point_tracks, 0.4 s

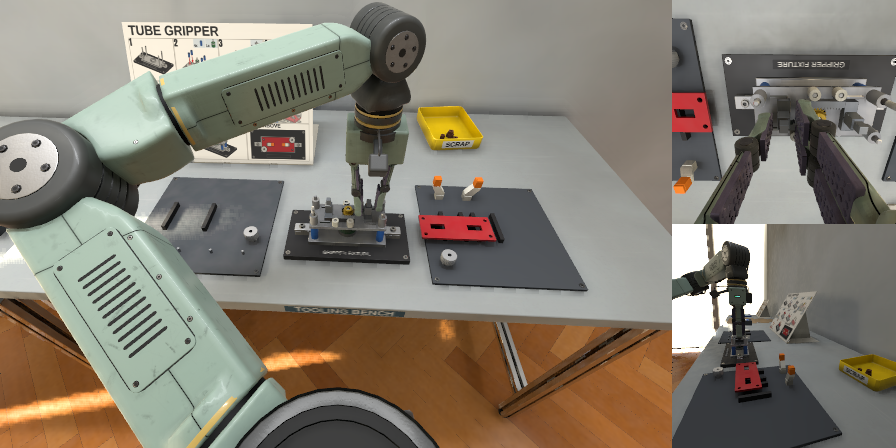R 57 -41 541, 0 68 73, -100 -4 3, 21. Base. Camera 1320, 0 -68 -73
0: (374.4, 137.9, 0.453)
1: (380.1, 199.6, 0.540)
2: (355.9, 198.8, 0.542)
base: (0.000, 0.000, 0.000)

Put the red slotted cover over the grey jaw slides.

0: (402.5, 112.0, 0.426)
1: (402.8, 178.8, 0.518)
2: (379.0, 183.0, 0.510)
